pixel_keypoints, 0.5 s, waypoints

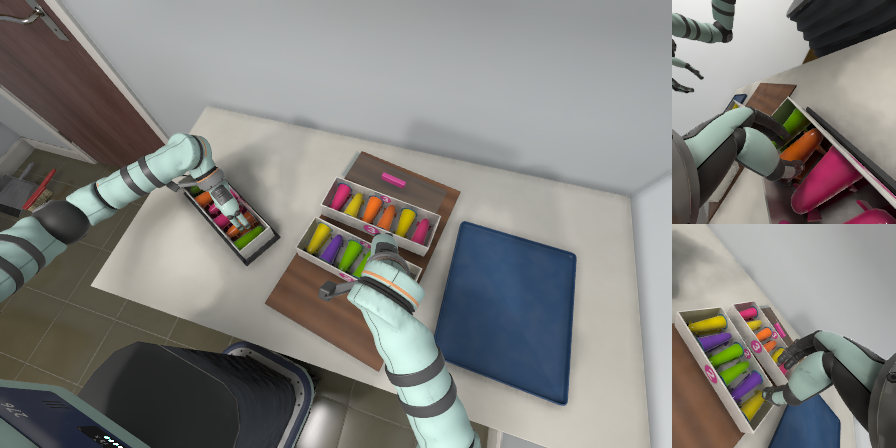R 77 72 569, 4 42 91, 23 -89 40, 38, tips 13 14 105, 18 65 105, 3 65 106. L -251 -7 791, 9 46 88, -66 -63 40, 32, tips 13 -17 104, 18 -62 105, 4 -62 105. Base. Camera 760, -5 -42 -91

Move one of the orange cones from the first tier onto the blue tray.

R547520500538577502543537498t500500500i500499500m500499500 L384461515400490511409506516t500500500i500500500m500501500 B500500500
